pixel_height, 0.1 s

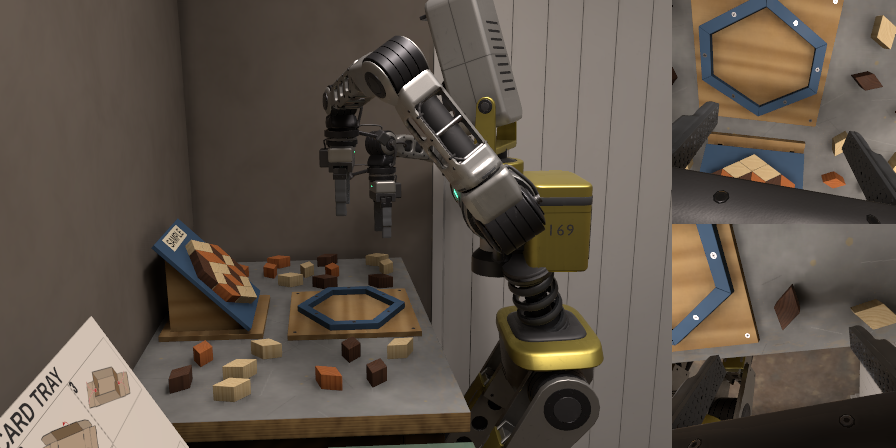R 104 395 1624, 0 100 -10, -10 10 99, 110. L 8 279 1379, 0 100 0, -7 0 -100, 110. Base. Camera 538, -1 23 97, 100 2 0

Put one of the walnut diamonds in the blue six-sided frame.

R380231139505495500500 L342203258
